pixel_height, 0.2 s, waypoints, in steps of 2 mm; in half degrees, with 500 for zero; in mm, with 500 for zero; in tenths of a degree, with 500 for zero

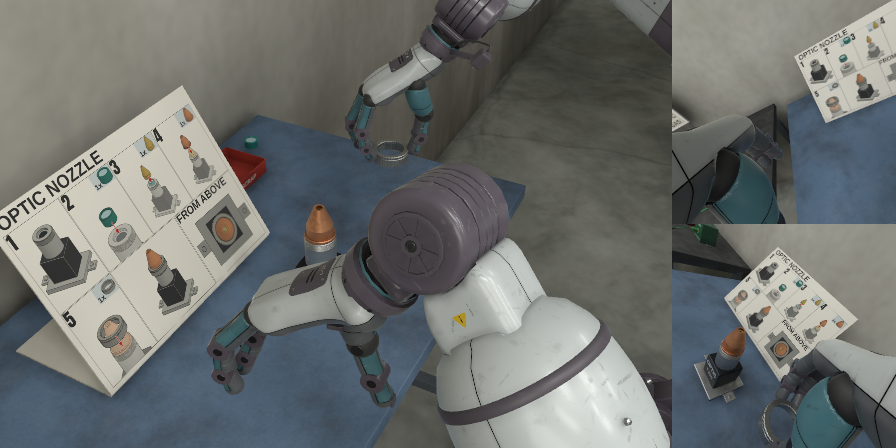R 72 677 1079, 0 100 0, -100 0 -5, 49, tips 22 23 153, 34 92 154, 8 93 154. L -41 577 503, 0 100 0, 97 0 -24, 119, tips 21 14 152, 30 -130 154, 6 -130 154. Base. Camera 1674, -2 61 79, 100 3 0

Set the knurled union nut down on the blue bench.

R399160477500488499486t502527494i498486497m500486496 L308378548500500500500 B500500500
